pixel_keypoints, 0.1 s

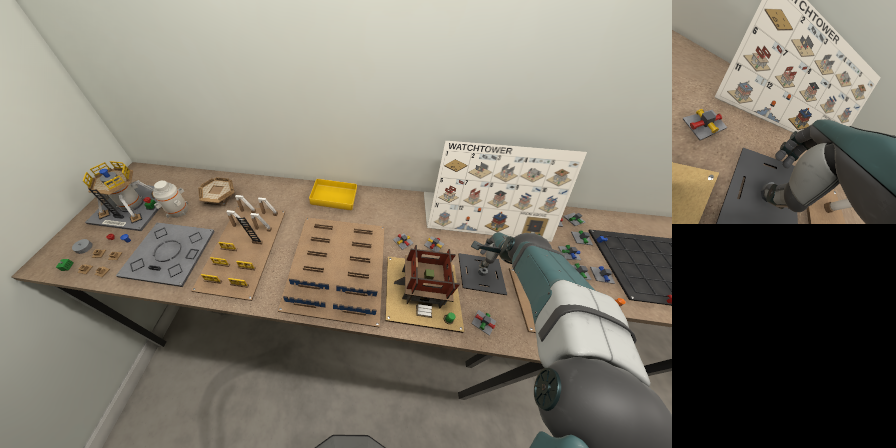R 444 103 784, -6 61 79, 54 -65 54, 34, tips 15 22 124, 24 72 125, 6 72 125. Base. Head 91 50. Camera 732, 0 -64 -77

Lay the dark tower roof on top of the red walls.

R669515500644560500649540500t500500500i500500500m500500499 B505500501 E500500
